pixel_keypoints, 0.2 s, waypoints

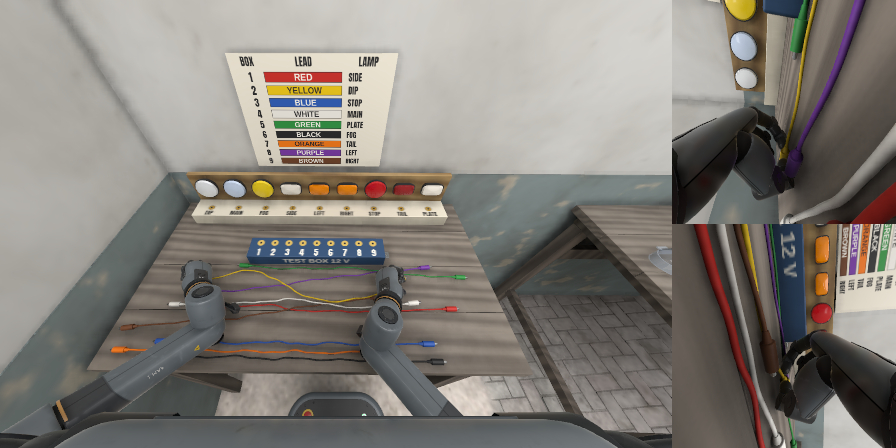R 188 176 677, 66 20 72, -26 -84 48, 0, tips 16 35 107, 25 59 108, 6 44 71, -13 40 63. L -435 174 679, -74 39 55, 10 87 -49, 3, tips 17 -32 108, 25 -60 109, 6 -44 75, -13 -40 67. Base. Head 0 49. Camera 631, 0 -66 -75

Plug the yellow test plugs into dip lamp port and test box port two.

R540586504563593499560580506t504514493i499485492m500500498r500500498 L372570504355590506357583500t502493496i500508495m500500497r500500498 B500500500 E501500
